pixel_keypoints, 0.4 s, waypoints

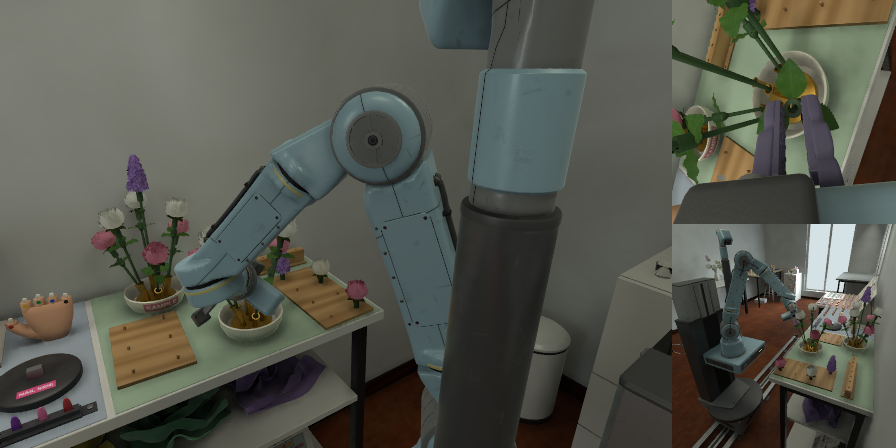R -152 114 780, 16 21 97, 81 53 -25, 13. Base. Camera 534, 0 -94 -35

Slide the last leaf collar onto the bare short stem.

R394585509416587505424596509 B500500500
